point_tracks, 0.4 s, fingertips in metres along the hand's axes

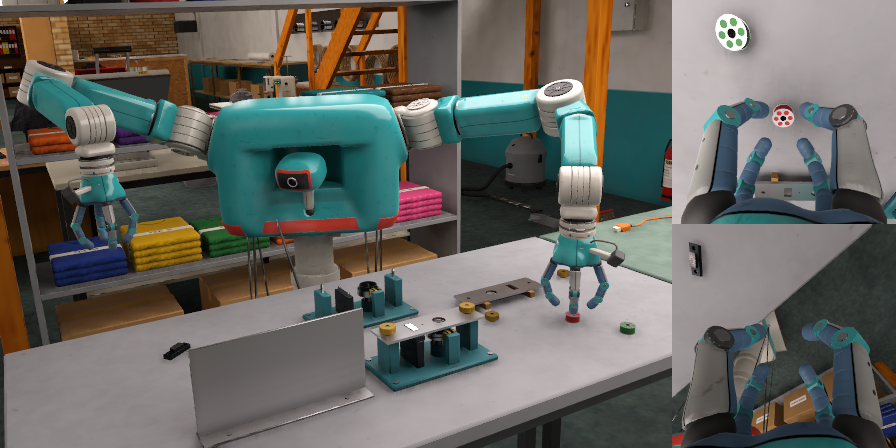R -425 29 1226, 5 96 27, -51 -21 83, 53, tips 0 -33 123, 33 0 123, 0 33 123, -33 0 123. L 430 139 1191, 5 96 28, -31 28 -91, 44, tips 0 29 124, 29 0 124, 0 -29 124, -29 0 123. Camera 522, -5 -96 -28
0: (97.6, 175.6, 1.193)
1: (111.7, 243.2, 1.196)
2: (103.0, 234.4, 1.256)
3 thumb: (0.000, -0.033, 0.123)
4 index: (0.033, 0.000, 0.123)
5 middle: (0.000, 0.033, 0.123)
6 ring: (-0.033, 0.000, 0.123)
10: (575.9, 236.6, 1.158)
11: (572.7, 306.7, 1.162)
12: (572.2, 293.0, 1.220)
13 thumb: (0.000, 0.029, 0.124)
14 index: (0.029, 0.000, 0.124)
15 middle: (0.000, -0.029, 0.124)
16 ring: (-0.029, 0.000, 0.123)

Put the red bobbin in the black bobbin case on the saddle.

0: (97.6, 175.7, 1.193)
1: (111.7, 243.3, 1.196)
2: (103.1, 234.4, 1.256)
6 ring: (-0.032, 0.000, 0.123)
10: (574.7, 247.7, 1.163)
11: (571.6, 317.5, 1.168)
12: (571.1, 303.2, 1.226)
13 thumb: (0.000, 0.028, 0.124)
15 middle: (0.000, -0.029, 0.123)
